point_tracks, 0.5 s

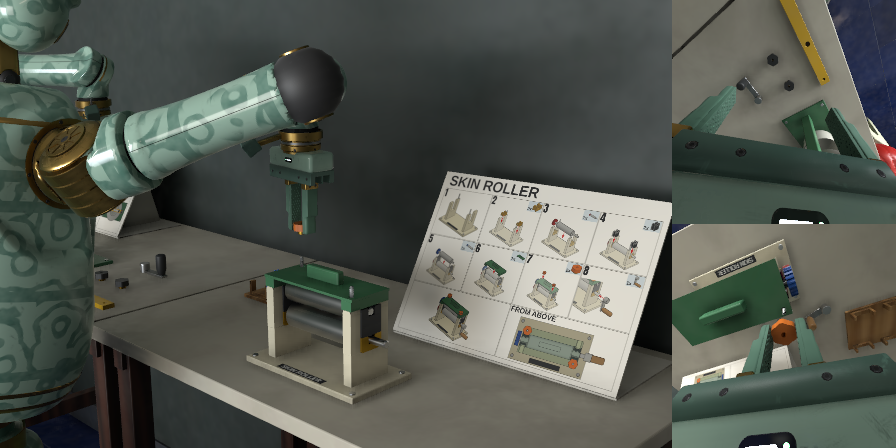R -54 0 1434, 1 97 24, -62 -19 76, 28. L -474 -97 1793, 2 97 22, -100 2 1, 110. Base. Camera 547, -1 -97 -23
0: (299.8, 148.7, 1.405)
1: (310.0, 225.7, 1.415)
2: (292.3, 220.2, 1.452)
10: (93.4, 114.6, 1.766)
11: (66.0, 175.3, 1.794)
12: (130.7, 173.9, 1.792)
base: (0.000, 0.000, 0.000)

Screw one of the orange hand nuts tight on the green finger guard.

0: (299.2, 161.6, 1.411)
1: (304.1, 236.6, 1.431)
2: (296.7, 234.2, 1.446)
10: (93.5, 114.7, 1.767)
11: (66.1, 175.3, 1.794)
12: (130.7, 174.0, 1.792)
